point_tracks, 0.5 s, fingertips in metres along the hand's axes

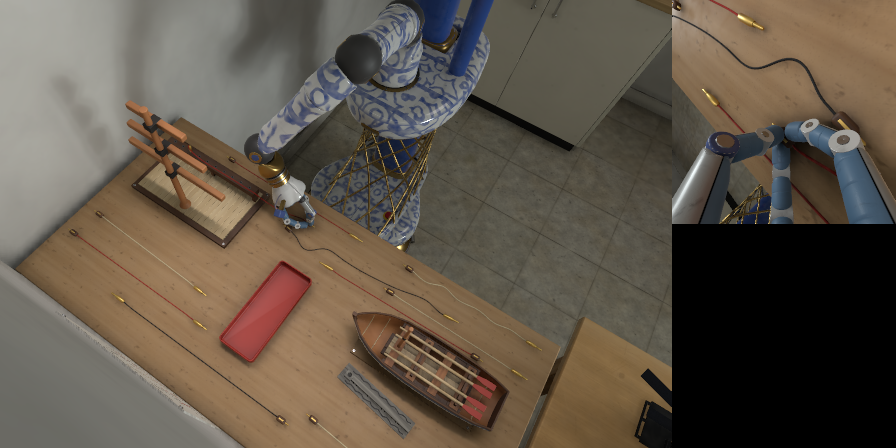R -77 -8 1286, 42 69 59, -71 -16 69, 6, tips 0 -9 145, 11 4 144, -12 4 144. Base. Camera 1152, 6 -47 -88
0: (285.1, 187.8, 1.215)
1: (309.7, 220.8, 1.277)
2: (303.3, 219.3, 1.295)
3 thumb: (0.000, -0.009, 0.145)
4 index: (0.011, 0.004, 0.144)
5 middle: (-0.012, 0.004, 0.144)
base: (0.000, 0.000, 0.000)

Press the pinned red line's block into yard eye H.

0: (284.7, 180.8, 1.186)
1: (309.1, 214.7, 1.250)
2: (304.1, 213.6, 1.264)
3 thumb: (0.000, -0.002, 0.141)
4 index: (-0.007, -0.002, 0.134)
5 middle: (0.005, -0.002, 0.135)
